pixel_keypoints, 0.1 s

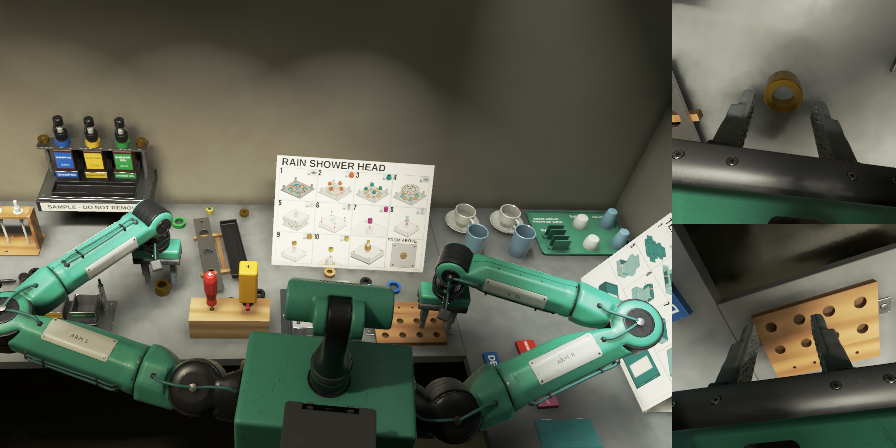R 235 235 1519, -9 72 69, -99 -10 -3, 50. L -442 136 1624, -9 72 69, -99 -3 -10, 54. Base. Camera 1306, 9 -72 -69

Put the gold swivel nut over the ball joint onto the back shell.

R608598500 L322536507 B500500500
